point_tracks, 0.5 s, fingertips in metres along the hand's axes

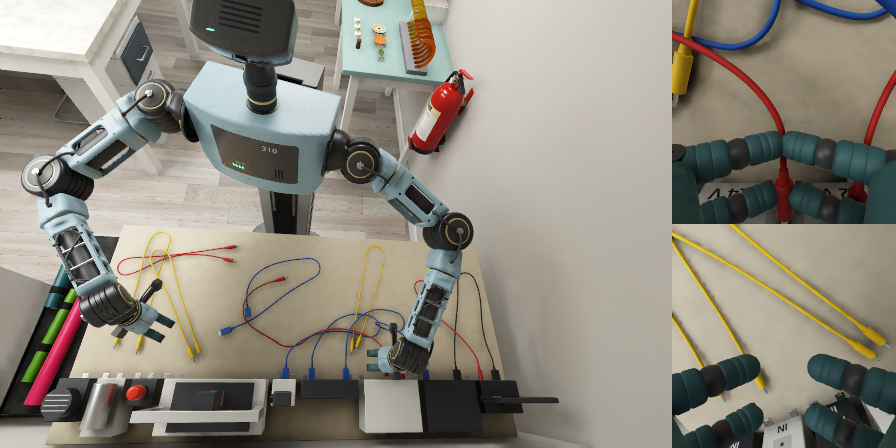R -479 258 799, -13 45 88, 90 44 -9, 26, tips 19 -21 109, 19 21 109, -19 21 109, -19 -21 109. L 141 406 899, -13 46 88, 99 8 11, 0, tips 19 5 108, 19 -7 108, -19 -11 108, -19 11 107. Base. Camera 984, 13 -45 -88
0: (130.3, 313.0, 0.693)
1: (144.1, 317.5, 0.801)
2: (159.1, 325.8, 0.797)
3 thumb: (0.019, -0.021, 0.109)
4 index: (0.019, 0.021, 0.109)
5 middle: (-0.019, 0.021, 0.109)
6 ring: (-0.019, -0.021, 0.109)
10: (395.5, 358.0, 0.794)
11: (386.4, 361.0, 0.901)
12: (379.7, 360.8, 0.898)
13 thumb: (0.019, 0.005, 0.108)
14 index: (0.019, -0.007, 0.108)
15 middle: (-0.019, -0.011, 0.108)
16 ring: (-0.019, 0.011, 0.107)
base: (0.000, 0.000, 0.000)

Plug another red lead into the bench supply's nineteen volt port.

0: (130.3, 312.9, 0.693)
1: (144.1, 317.4, 0.801)
2: (159.1, 325.7, 0.797)
4 index: (0.019, 0.022, 0.108)
10: (395.7, 360.8, 0.791)
11: (386.7, 363.7, 0.897)
12: (380.0, 363.5, 0.895)
13 thumb: (0.019, -0.001, 0.103)
14 index: (0.019, 0.003, 0.101)
15 middle: (-0.019, -0.001, 0.101)
16 ring: (-0.019, 0.001, 0.101)
